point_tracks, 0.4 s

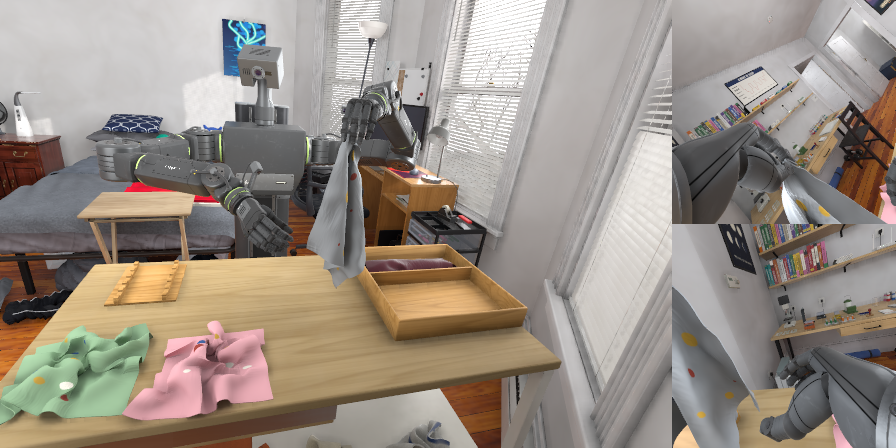R -102 22 704, 80 54 25, 9 30 -95, 50, tips 13 8 105, 18 71 105, 3 71 105, -11 71 103, -24 72 92. L 26 -166 660, -27 93 -25, 22 32 92, 0, tips 15 -43 101, 19 -51 107, 3 -41 103, -11 -39 102, -23 -41 92. Base. Camera 499, 8 -93 -37
0: (236.6, 201.6, 0.675)
1: (287.3, 228.4, 0.738)
2: (285.7, 239.3, 0.671)
3: (0.013, 0.008, 0.105)
4: (0.018, 0.071, 0.105)
5: (0.003, 0.071, 0.105)
6: (-0.011, 0.071, 0.103)
7: (-0.024, 0.072, 0.092)
10: (363.4, 87.9, 0.690)
11: (349.1, 141.2, 0.669)
12: (347.2, 135.6, 0.651)
13: (0.015, -0.043, 0.101)
14: (0.019, -0.051, 0.107)
15: (0.003, -0.041, 0.103)
16: (-0.011, -0.039, 0.102)
17: (-0.023, -0.041, 0.092)
base: (0.000, 0.000, 0.000)

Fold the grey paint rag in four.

0: (241.5, 202.7, 0.679)
1: (291.7, 230.8, 0.734)
2: (289.7, 240.1, 0.677)
3: (0.013, 0.014, 0.105)
4: (0.018, 0.066, 0.105)
5: (0.003, 0.066, 0.105)
6: (-0.011, 0.066, 0.103)
7: (-0.024, 0.067, 0.092)
13: (0.019, -0.070, 0.082)
14: (0.016, -0.024, 0.093)
15: (0.004, -0.035, 0.100)
